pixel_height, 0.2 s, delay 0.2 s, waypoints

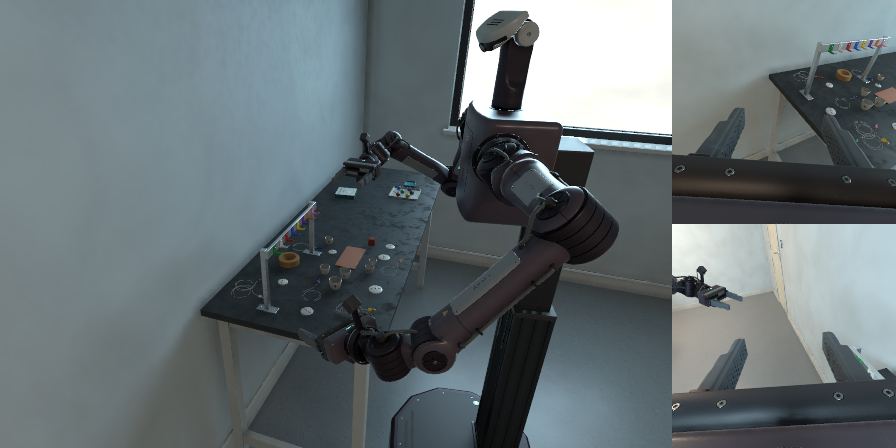R 40 472 1241, -50 16 -85, -86 5 51, 77. L -25 592 720, -58 31 75, 78 -5 63, 78. Base. Camera 885, 0 44 90, 100 -1 0

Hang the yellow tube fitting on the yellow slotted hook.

R345196375486502440453 L306324235500485490450 B500500500
